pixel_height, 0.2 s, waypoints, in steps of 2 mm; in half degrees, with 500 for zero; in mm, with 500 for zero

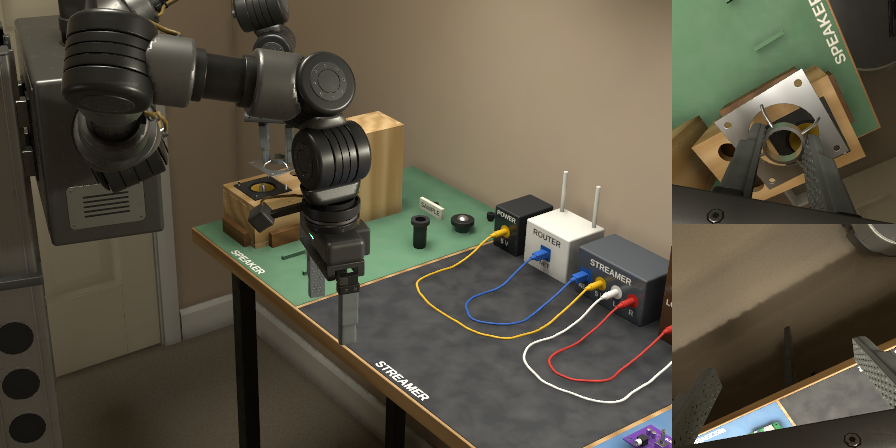R -4 710 1202, 0 100 0, -32 0 95, 110. L -107 805 1928, 0 100 1, -99 0 14, 32. Camera 1782, 0 44 90, 100 0 0

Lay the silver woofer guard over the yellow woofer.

R331309536 L264157480500503500496
